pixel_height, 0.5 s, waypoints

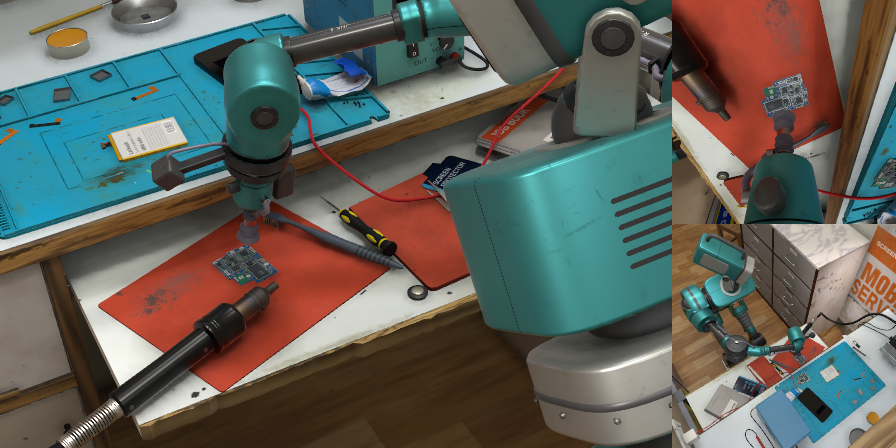R -141 723 932, -19 98 9, -56 -18 81, 40. Camera 772, -4 61 79, 100 7 0

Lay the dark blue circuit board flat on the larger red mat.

R272202100512500531500
